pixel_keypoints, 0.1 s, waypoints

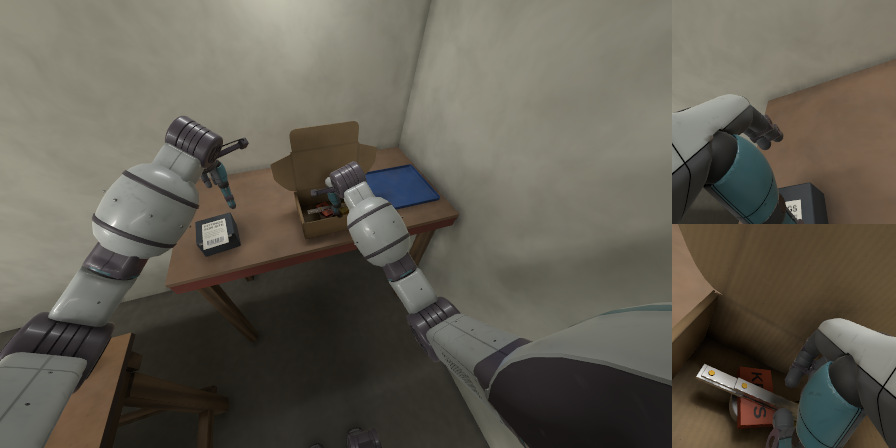R -8 -73 889, -1 62 78, -16 -77 62, 16, tips 24 33 134, 25 84 135, 9 54 93. L -362 -102 721, 0 67 75, 67 56 -50, 119, tips 21 14 152, 30 -130 154, 6 -130 154. Base. Camera 663, 0 -67 -75

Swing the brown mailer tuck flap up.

R506401388507453389503440402t500500500i500500500m500500500 L369400500395466500377434500 B500500500
